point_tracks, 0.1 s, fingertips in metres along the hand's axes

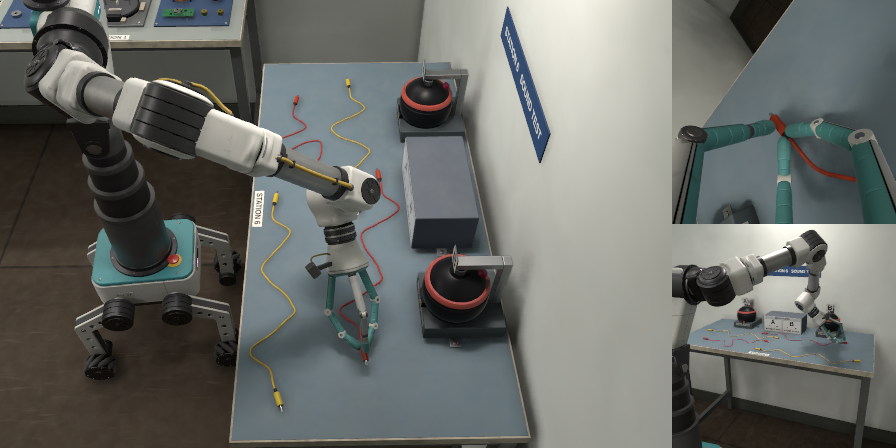R 52 229 1224, 20 97 12, -20 -8 98, 10, tips 0 -18 200, 8 4 198, -6 4 198. Base. Camera 1128, 0 -63 -77
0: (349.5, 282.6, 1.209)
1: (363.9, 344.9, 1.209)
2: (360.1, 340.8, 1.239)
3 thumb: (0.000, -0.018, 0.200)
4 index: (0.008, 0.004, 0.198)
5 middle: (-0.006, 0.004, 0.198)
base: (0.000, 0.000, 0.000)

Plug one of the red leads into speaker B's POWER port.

0: (349.5, 281.5, 1.207)
1: (363.1, 343.3, 1.212)
2: (360.5, 340.5, 1.231)
3 thumb: (0.000, -0.018, 0.199)
4 index: (-0.001, 0.003, 0.195)
5 middle: (0.003, 0.003, 0.195)
